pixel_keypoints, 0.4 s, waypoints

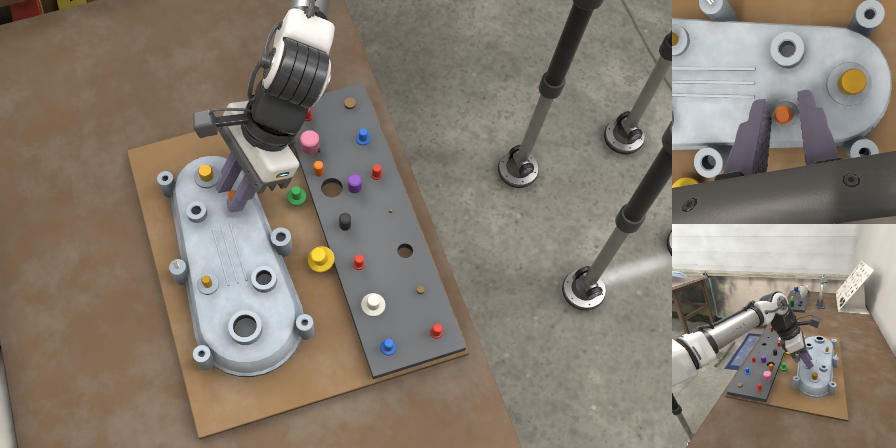R -138 -40 1191, -42 60 69, -51 -78 37, 23. Base. Camera 1134, -1 -42 -91

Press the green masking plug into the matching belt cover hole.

R434348486 B500500500
